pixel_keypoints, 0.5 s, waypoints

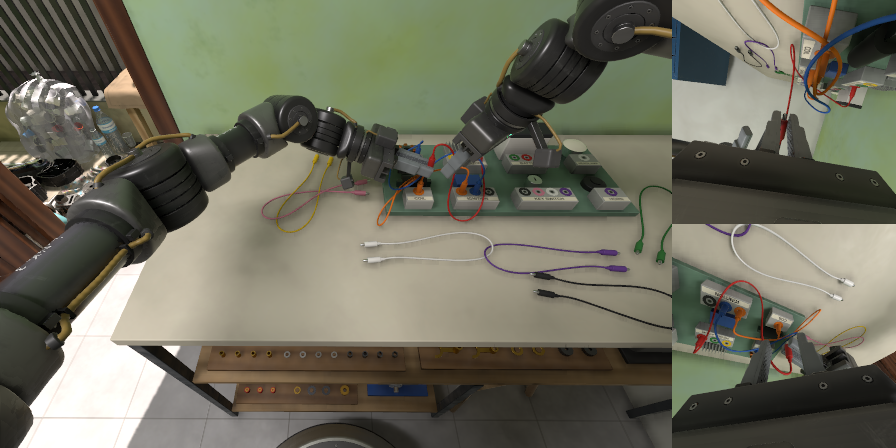R 213 -104 554, -22 40 89, -76 50 -41, 36. L 174 -109 610, 95 30 10, 17 -75 63, 11. Base. Camera 535, 0 -64 -77

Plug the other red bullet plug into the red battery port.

R646316585606388552604412543 L530385500588409494588419505 B500500500
